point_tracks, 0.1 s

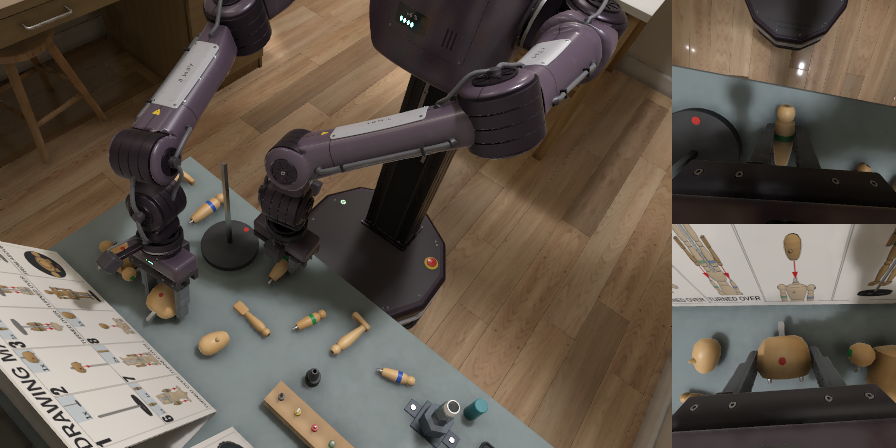R -293 131 847, -14 78 61, -83 -42 36, 63. L -95 71 930, -9 52 85, 82 53 -23, 24. Base. Camera 827, 13 -56 -81
0: (160.4, 246.6, 0.774)
1: (183.2, 310.5, 0.832)
2: (149.1, 287.6, 0.862)
10: (285.7, 228.1, 0.828)
11: (294.4, 266.3, 0.925)
12: (276.2, 253.9, 0.935)
base: (0.000, 0.000, 0.000)

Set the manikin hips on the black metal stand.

0: (158.1, 239.4, 0.759)
1: (179.8, 303.7, 0.818)
2: (149.1, 283.5, 0.844)
10: (286.1, 221.9, 0.814)
11: (289.7, 257.8, 0.914)
12: (281.2, 252.1, 0.918)
